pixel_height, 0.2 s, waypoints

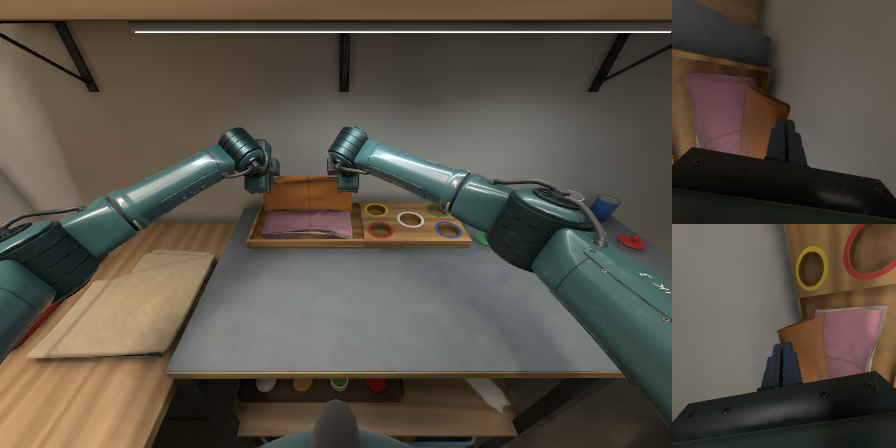R 27 320 609, 1 66 75, 1 75 -66, 2. L -174 322 609, -1 66 75, 0 -75 66, 2. Base. Head 0 38. Camera 481, 0 61 79, 100 0 0

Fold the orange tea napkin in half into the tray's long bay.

R344173150507500500498 L270174147507500500498 B500501500
